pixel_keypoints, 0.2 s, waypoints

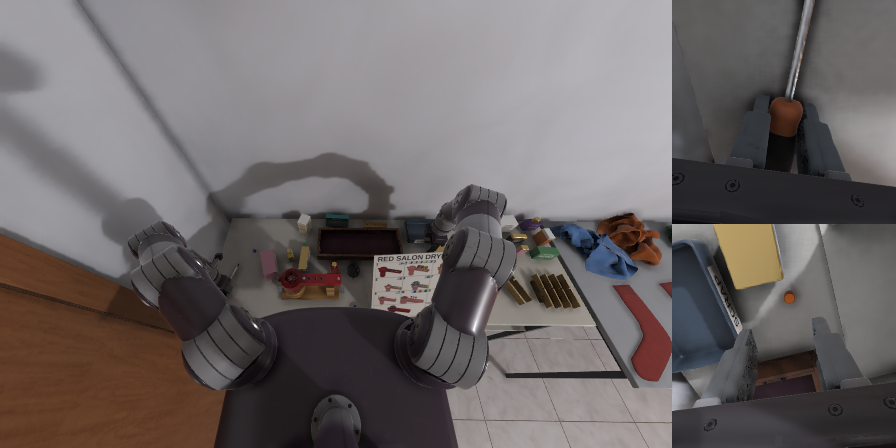R 394 88 967, 0 56 83, -10 83 -56, 50. L -467 272 964, 0 54 84, 97 19 -12, 27. Base. Head 0 56. Camera 1727, 0 -56 -83

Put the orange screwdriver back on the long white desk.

R602507500590519500592540500 L377580501393596502385594500 B500500500
